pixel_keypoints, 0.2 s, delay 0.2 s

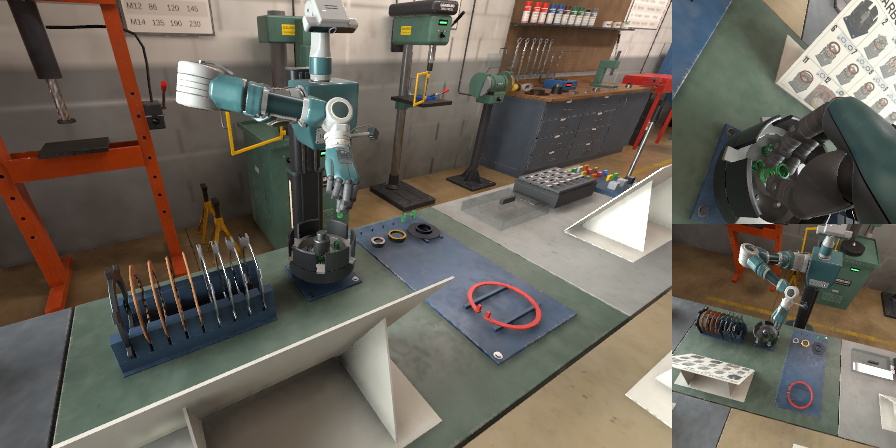R 14 -44 817, -18 88 43, 32 47 -82, 5, tips 15 37 124, 24 56 126, 6 58 125, -10 42 56, -22 41 51. Base. Camera 524, 2 -87 -49

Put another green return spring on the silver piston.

R484417428475489426477494433t501511497i499494498m501494498r500500500l500500500 B500500500
